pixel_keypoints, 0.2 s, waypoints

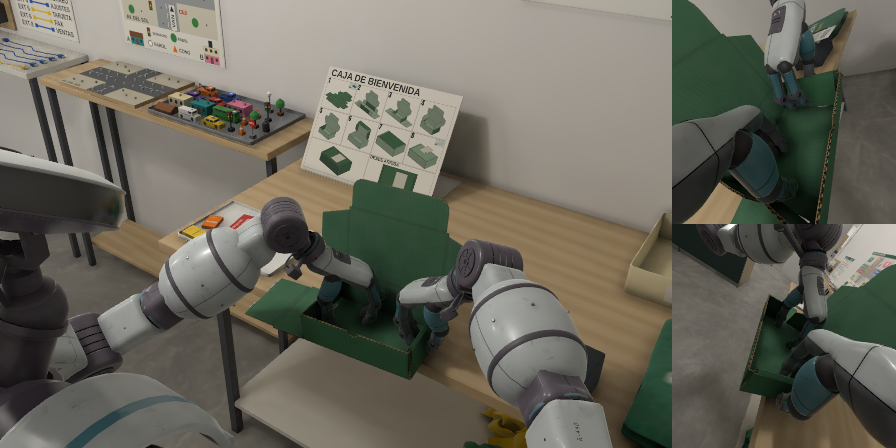R 161 219 1282, 5 83 55, -69 -37 62, 23, tips 17 40 152, 30 80 154, 5 86 155. L 28 188 1366, 2 85 52, -98 12 -15, 48, tips 21 -23 153, 30 -91 155, 6 -92 154. Base. Camera 898, -1 -85 -52

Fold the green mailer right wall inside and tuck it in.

R585601500591683501577668499t502503499i500500500m500498499 L512572505498648505528642505t503497500i500498501m500500500 B500500500
